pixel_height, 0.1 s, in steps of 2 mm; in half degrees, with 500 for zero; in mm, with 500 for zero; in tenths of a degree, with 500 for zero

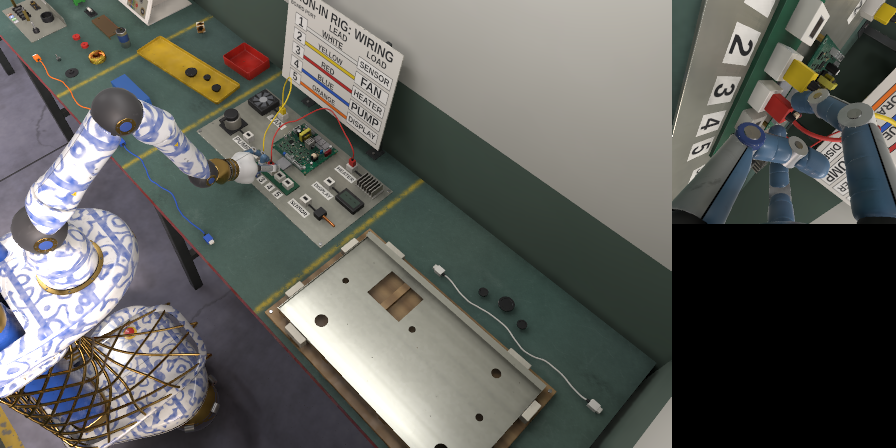R -197 1250 1043, 57 57 59, 41 -82 40, 30, tips 0 29 103, 19 5 146, -21 4 146. Base. Camera 2118, 0 83 56, 100 0 0

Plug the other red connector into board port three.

R268164433500500500494t500500500i493493501m502499500 B500500500
